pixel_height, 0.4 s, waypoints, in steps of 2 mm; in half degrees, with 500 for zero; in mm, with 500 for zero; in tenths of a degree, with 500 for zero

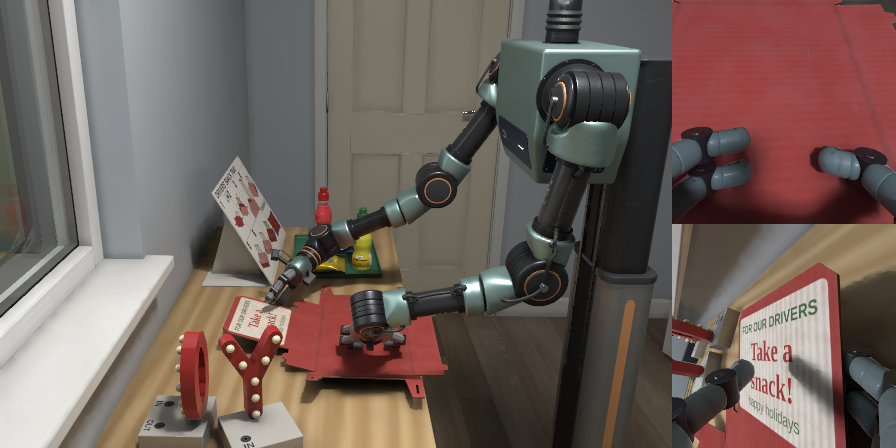R -155 678 1404, -56 39 -73, -22 78 59, 45, tips 0 -31 145, 12 32 147, -12 30 147. L 89 722 1291, 9 68 72, 99 0 -13, 43, tips 0 31 129, 12 -30 130, -12 -28 129. Base. Camera 1485, 0 32 95, 100 -1 0

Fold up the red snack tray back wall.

R267301405500500500498t500500500i500495499m500500500 L374346377499500500502t500501501i500500500m500497504 B500500500
